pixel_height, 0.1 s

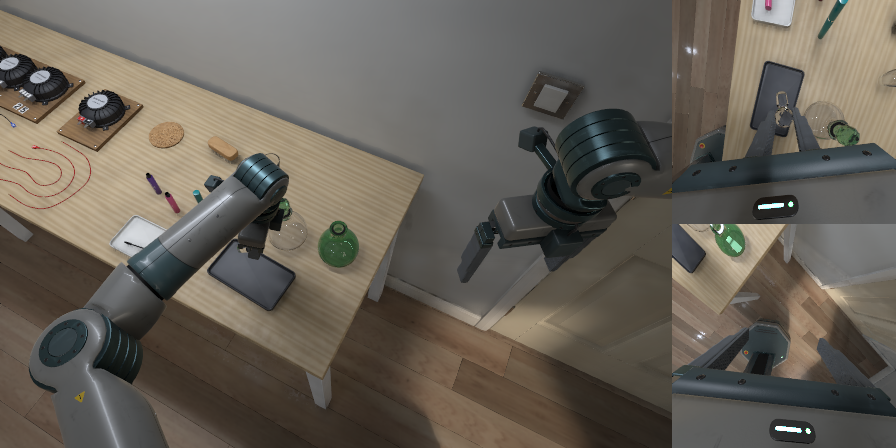R 262 578 266, 0 100 0, 99 0 14, 128. L -170 799 418, -20 98 6, 14 -3 99, 31. Camera 922, 0 86 51, 100 0 0

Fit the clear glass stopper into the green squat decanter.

R508266344500500500500 L263234159498497473469
